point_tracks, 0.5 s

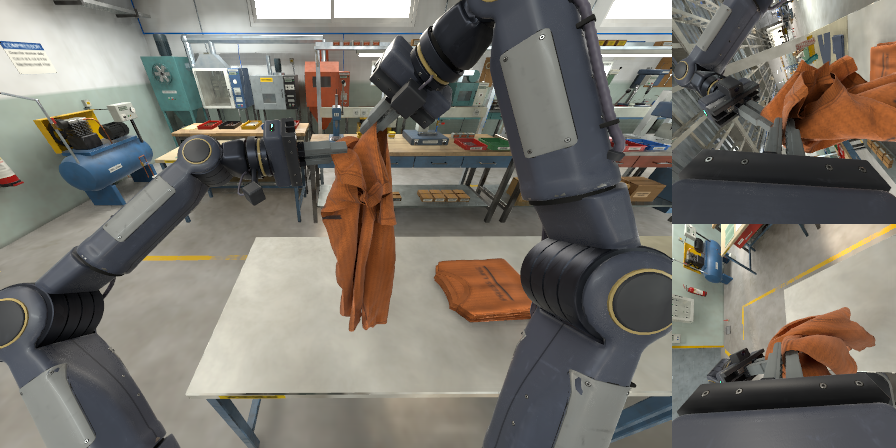R 59 -168 402, -51 29 81, 81 48 34, 4. L 7 -129 406, 99 -11 10, -2 53 85, 5. Base. Head 0 35. Camera 1610, 0 -82 -58
0: (425.3, 70.5, 0.305)
1: (363.3, 122.9, 0.398)
2: (373.9, 131.5, 0.406)
10: (270.0, 156.0, 0.394)
11: (338.5, 155.6, 0.417)
12: (339.0, 144.4, 0.396)
base: (0.000, 0.000, 0.000)
head: (0.000, 0.612)

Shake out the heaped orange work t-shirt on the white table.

0: (425.3, 70.6, 0.304)
1: (364.2, 123.5, 0.398)
2: (372.9, 130.5, 0.405)
10: (264.6, 158.4, 0.401)
11: (332.3, 157.1, 0.421)
12: (332.5, 148.3, 0.404)
